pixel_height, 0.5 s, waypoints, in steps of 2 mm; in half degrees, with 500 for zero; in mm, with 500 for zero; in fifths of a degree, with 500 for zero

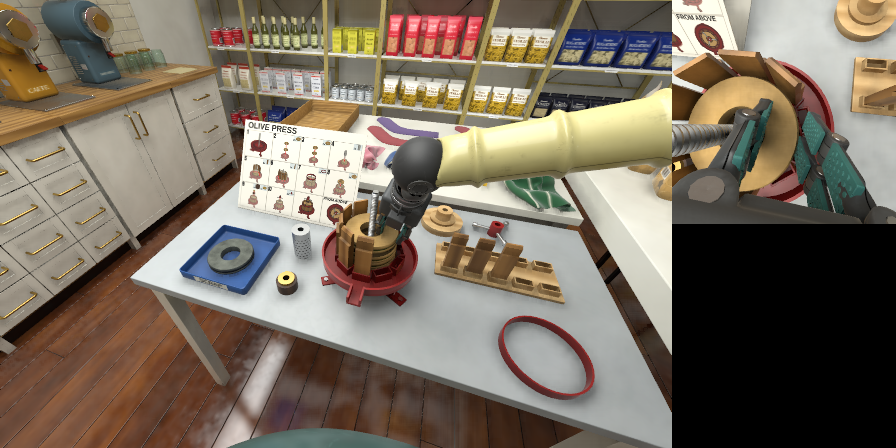R 131 413 479, 1 91 42, 88 20 -44, 36. Head 11 40. Camera 1353, 0 64 77, 100 0 0

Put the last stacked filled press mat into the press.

R392230466500500500491 E501500
